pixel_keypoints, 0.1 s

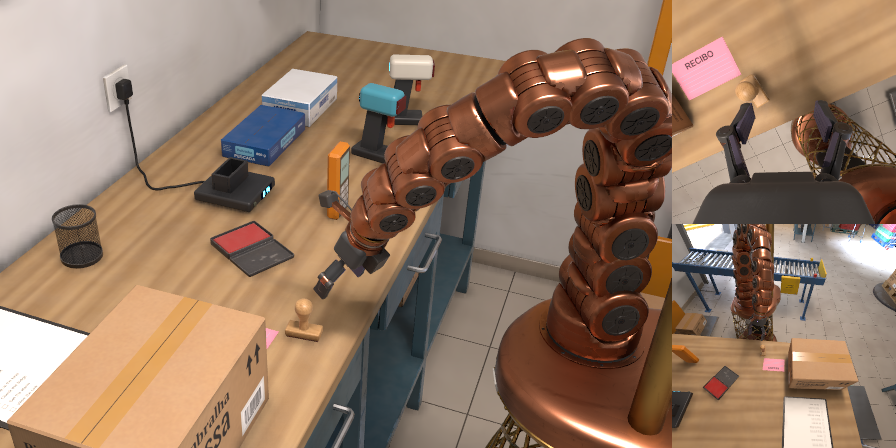R 6 96 1324, -32 59 74, 70 -38 61, 76. Camera 910, 2 -84 -55

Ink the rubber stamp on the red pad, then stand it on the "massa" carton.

R517530483472611481509572484
